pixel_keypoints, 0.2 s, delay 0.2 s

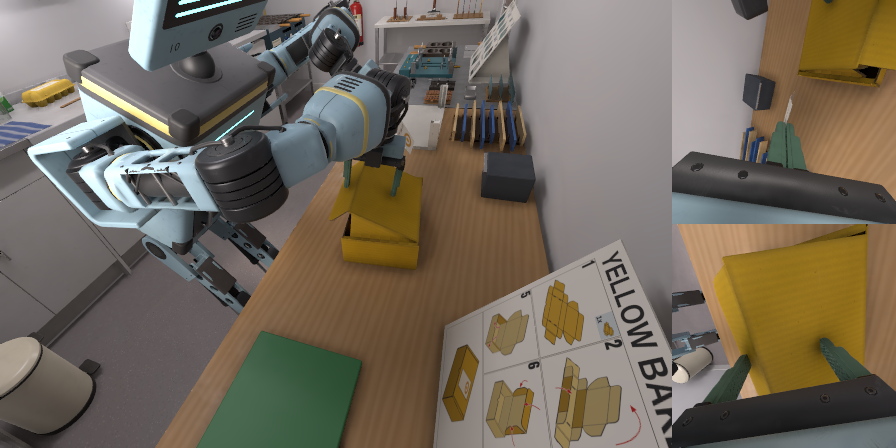R 78 -87 696, -5 72 69, 97 20 -14, 96. L 131 -282 783, 73 63 25, -60 42 68, 0. Base. Camera 533, -9 -74 -67

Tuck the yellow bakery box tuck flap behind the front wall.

R541373504512439504558449501 L517282500 B500500500
